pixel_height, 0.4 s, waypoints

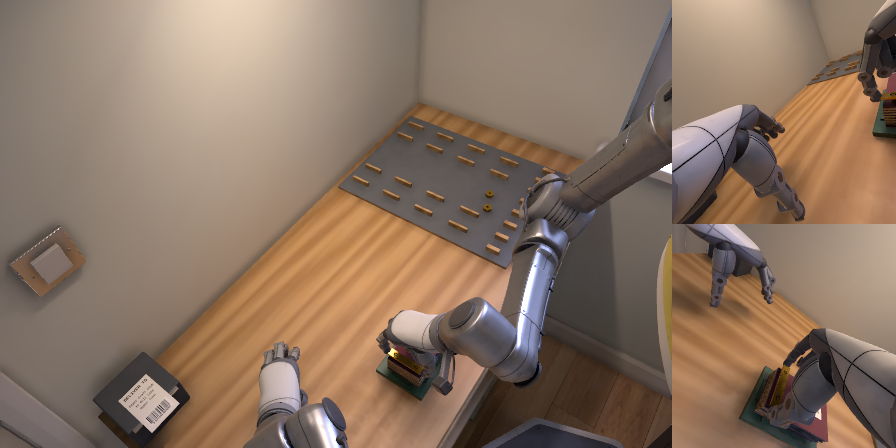R 51 879 435, -1 100 1, -78 -2 63, 44, tips 12 10 134, 17 92 136, 7 48 70, -11 45 63. L -144 889 400, 6 94 33, 24 31 -92, 104, tips 9 10 133, 25 -112 135, 6 -113 135, -11 -113 131. Base. Camera 956, -6 75 66, 100 9 0

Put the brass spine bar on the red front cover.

R405360074500500500485t499506500i500495500m500500500r500499501 L298384066500500500500
